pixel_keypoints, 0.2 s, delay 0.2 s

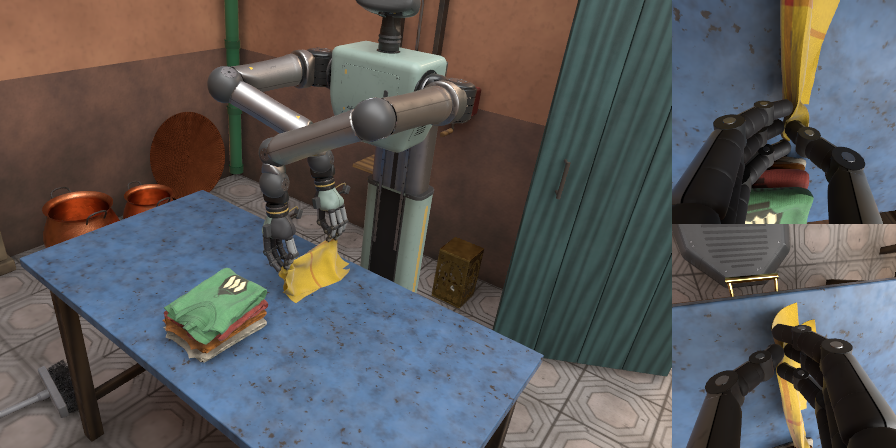R -9 31 1631, 15 93 33, 76 10 -64, 0, tips 0 -9 145, 23 -1 144, 0 8 149, -23 -2 146. L -144 107 1471, 6 91 41, 78 21 -58, 0, tips 0 10 145, 23 -1 146, 0 -7 148, -23 2 145. Base. Camera 1716, 6 -87 -48

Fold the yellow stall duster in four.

R484460512487514512492515512t500510495i500501500m500488495r500496498 L436499512443559513438556513t500490496i500502499m500510497r500500500 B500500500
